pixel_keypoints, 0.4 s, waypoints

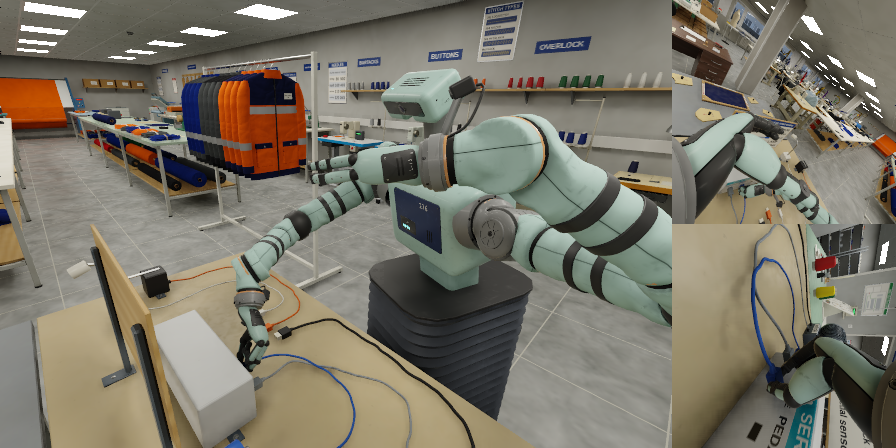R -192 291 663, -43 90 -7, 71 29 -64, 4, tips 15 29 103, 13 52 105, 6 38 54. L 15 -86 452, -45 -17 88, 87 -30 39, 81, tips 13 10 103, 18 -89 104, 3 -89 105. Base. Camera 565, 1 -93 -36

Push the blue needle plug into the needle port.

R427634493398710491403718497t503536478i509461473m500500499 L561408498538396498476420499 B500500500
